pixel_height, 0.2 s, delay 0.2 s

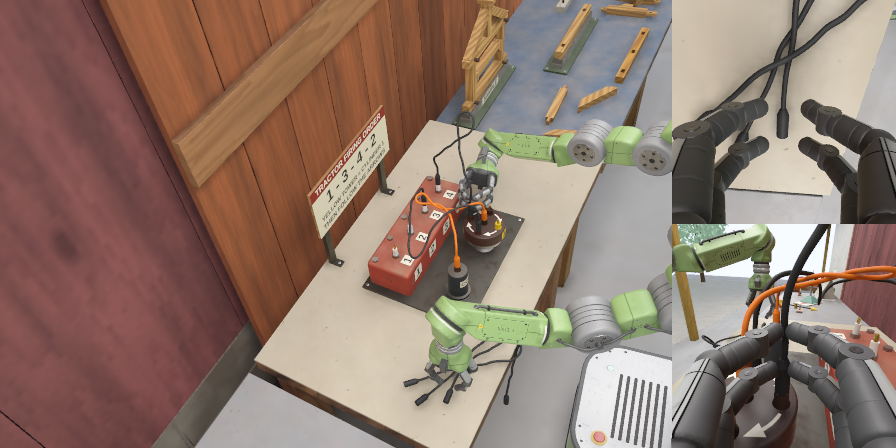R 169 1269 1212, -40 -2 -92, -91 -7 40, 1, tips 19 -7 148, 18 9 148, -18 10 146, -18 -12 146. L 53 1368 740, 0 100 0, 89 0 -45, 26, tips 19 21 147, 18 -21 147, -18 -21 147, -18 21 147. Base. Camera 1423, -12 73 68, 99 16 0

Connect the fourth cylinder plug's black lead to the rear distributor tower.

R471205137500500499499t500530480i500459471m500466477r500535478 L450376055500500500501t500501500i500500500m500500500r500500500 B500500500
